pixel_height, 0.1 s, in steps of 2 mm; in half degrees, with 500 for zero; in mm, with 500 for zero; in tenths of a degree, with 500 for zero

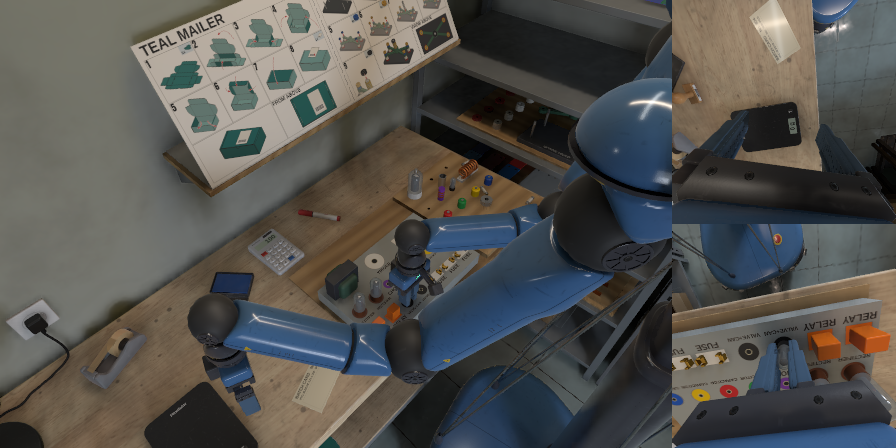R 111 988 668, 0 100 0, -72 0 -69, 16. L -228 833 386, 0 100 0, 40 0 -92, 94. Base. Camera 1880, -5 73 68, 100 7 0

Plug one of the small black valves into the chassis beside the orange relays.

R407297443500500500510 L242382523500500500500 B500500500
